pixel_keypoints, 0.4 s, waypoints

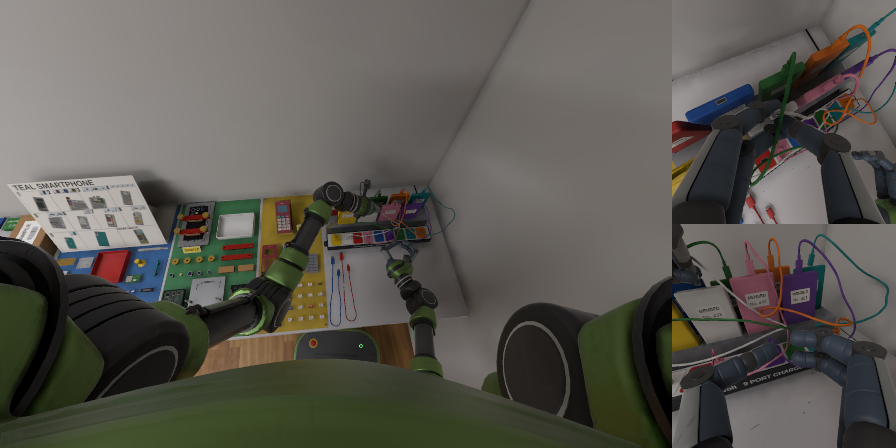R 237 66 917, 17 -77 61, 98 15 -8, 13, tips 0 -15 129, 12 14 131, -12 14 131. L 132 -64 910, 43 -3 90, 84 37 -39, 0, tips 0 -2 140, 12 -11 148, -12 8 140. Base. Head 3 62. Camera 953, 0 -47 -88

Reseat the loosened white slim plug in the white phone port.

R562568500557524501569526500t500500500i500500500m500500500 L524472507t500475481i500534480m500516489 B500500500 E500500
